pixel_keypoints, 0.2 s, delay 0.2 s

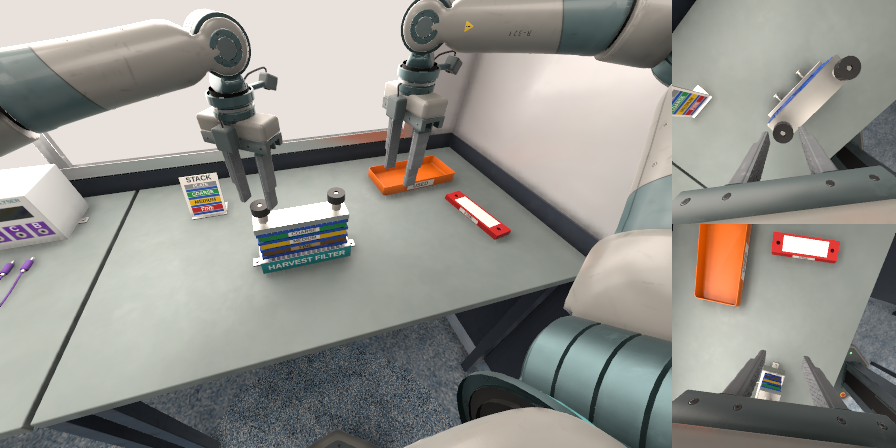R 140 -117 576, 0 73 69, 39 63 -67, 66. L -157 -52 528, 1 73 68, 92 26 -28, 53. Base. Head -26 43. Camera 520, 0 -73 -69

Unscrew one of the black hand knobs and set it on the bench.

R572337501 L410397543434478547413472526 B500500500
